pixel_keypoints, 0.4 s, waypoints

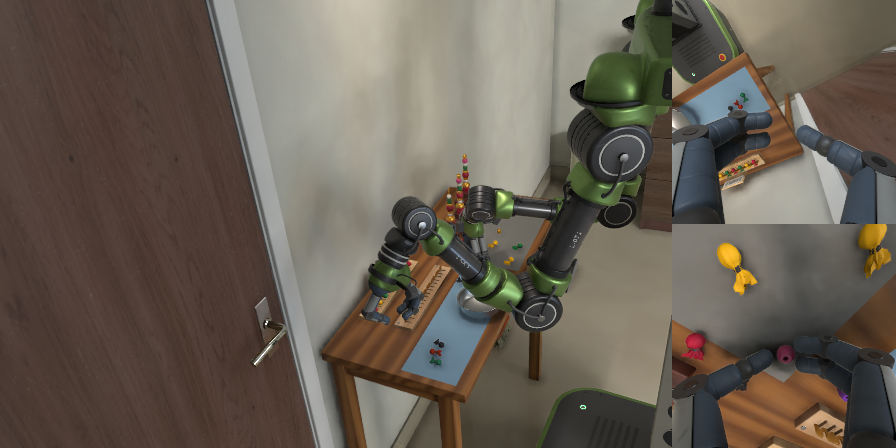R 412 97 1832, 15 85 51, 22 48 -85, 21, tips 0 -19 129, 12 18 131, -12 18 131. L 126 202 1294, 15 85 51, -88 35 -32, 24, tips 0 21 130, 12 -20 131, -12 -20 131. Base. Camera 1880, -15 -85 -51

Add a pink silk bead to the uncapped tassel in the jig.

R634497501634543499637552503t500504501i500495500m500495500 L552573500550646501566636499t500500500i500500500m500500499 B500500500
